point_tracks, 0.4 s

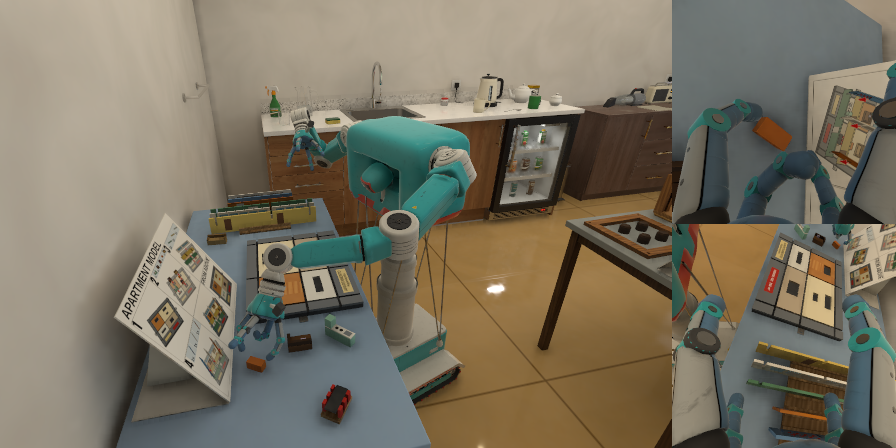R -121 -256 1459, 13 90 -42, -94 24 23, 126, tips 0 -73 123, 72 0 123, 0 72 123, -72 0 123. L -181 286 835, -23 96 -17, -31 -24 -92, 72, tips 0 102 102, 35 0 123, 0 17 79, -35 0 123. Base. Camera 681, -2 -89 -46
0: (301.5, 133.9, 1.509)
1: (321.6, 152.9, 1.442)
2: (287.4, 163.3, 1.475)
3: (0.000, -0.073, 0.123)
4: (0.072, 0.000, 0.123)
5: (0.000, 0.072, 0.123)
6: (-0.072, 0.000, 0.123)
10: (268.7, 296.8, 0.856)
11: (244.1, 351.1, 0.793)
12: (264.9, 348.0, 0.877)
13: (0.000, 0.102, 0.102)
14: (0.035, 0.000, 0.123)
15: (0.000, 0.017, 0.079)
16: (-0.035, 0.000, 0.123)
base: (0.000, 0.000, 0.000)

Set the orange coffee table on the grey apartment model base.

0: (301.5, 134.1, 1.509)
1: (321.5, 153.1, 1.442)
2: (287.3, 163.5, 1.476)
10: (268.3, 301.2, 0.863)
11: (244.7, 355.6, 0.799)
12: (264.4, 352.1, 0.884)
